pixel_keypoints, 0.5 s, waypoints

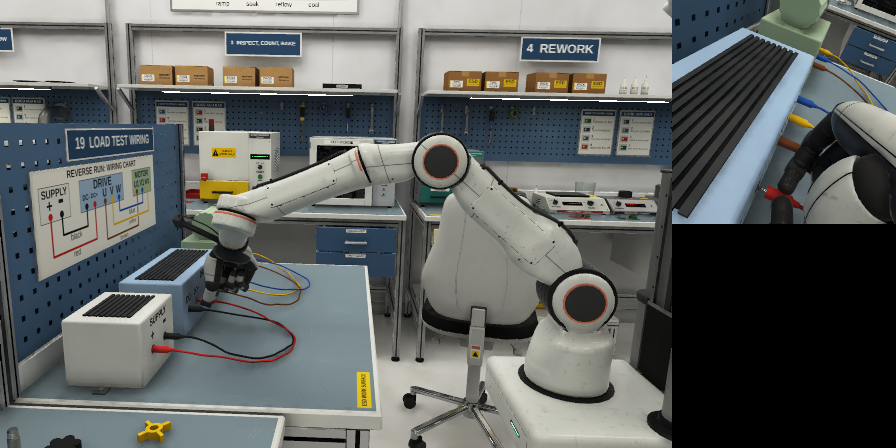R -299 188 1203, -32 93 19, 3 -19 98, 0, tips 25 53 155, 26 78 157, 9 64 89, -14 61 79, -31 60 72. Base. Camera 467, 2 -98 -19

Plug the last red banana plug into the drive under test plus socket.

R384548499368619500371615500t505524486i505478485m500500499r499500499l501500500 B500500500
